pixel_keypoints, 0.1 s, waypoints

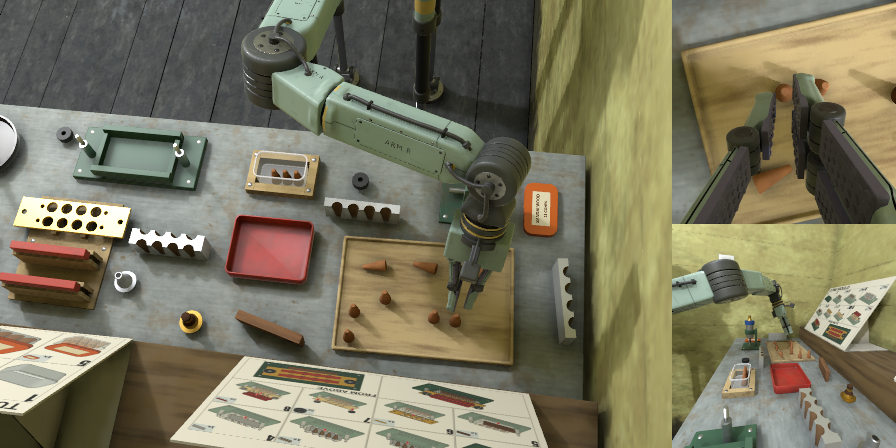R 194 110 1065, -6 72 69, -94 -27 20, 11. Camera 1130, -8 -39 -92

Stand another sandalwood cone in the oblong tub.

R639524502636612501612601502
